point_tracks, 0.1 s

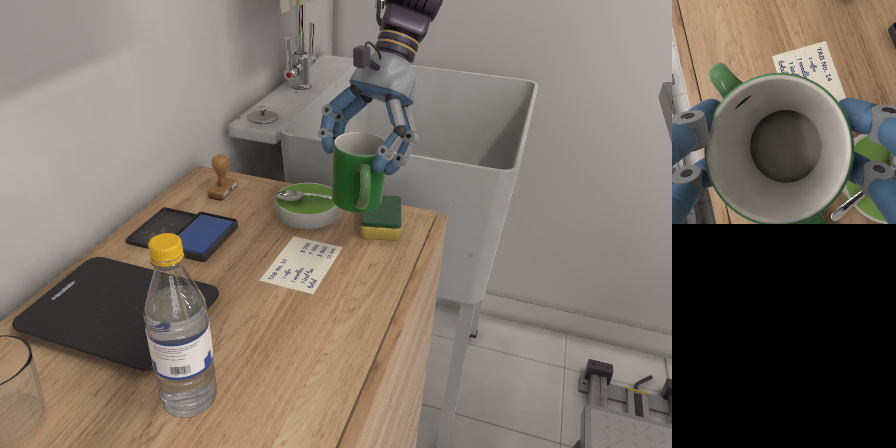R 32 -97 867, -33 94 7, -82 -32 48, 65, tips 18 -43 146, 18 38 142, -18 40 143, -18 -43 143. Base. Camera 1359, 2 -85 -53
0: (385.1, 76.1, 0.859)
1: (382.4, 163.6, 0.846)
2: (333.1, 147.9, 0.887)
3: (0.018, -0.043, 0.146)
4: (0.018, 0.038, 0.142)
5: (-0.018, 0.040, 0.143)
6: (-0.018, -0.043, 0.143)
base: (0.000, 0.000, 0.000)

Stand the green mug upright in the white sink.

0: (385.0, 75.5, 0.858)
1: (377.7, 161.6, 0.849)
2: (337.1, 148.6, 0.883)
3: (0.018, -0.030, 0.145)
4: (0.018, 0.018, 0.137)
5: (-0.018, 0.018, 0.137)
6: (-0.018, -0.016, 0.137)
base: (-0.001, -0.063, -0.001)
